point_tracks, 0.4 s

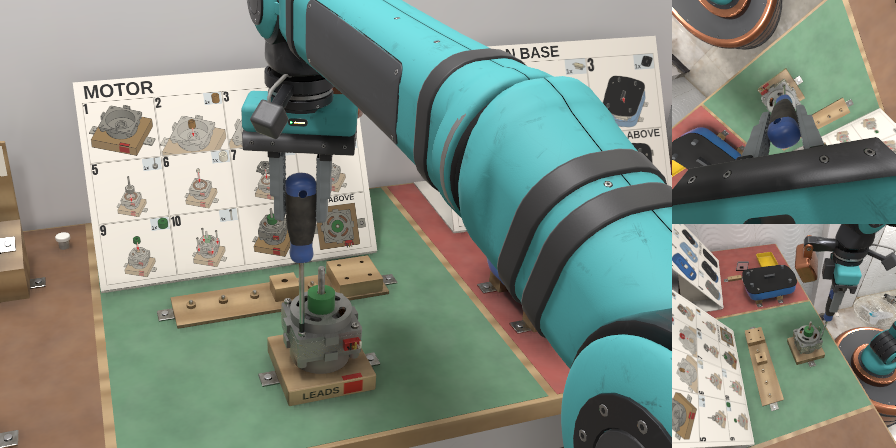R -37 -17 849, -2 87 49, -100 -5 6, 33. Camera 655, 2 -87 -49
0: (299.6, 99.3, 0.790)
1: (325.0, 207.9, 0.847)
2: (275.2, 205.3, 0.850)

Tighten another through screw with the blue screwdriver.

0: (297.3, 100.1, 0.793)
1: (301.3, 211.6, 0.844)
2: (293.4, 203.2, 0.860)
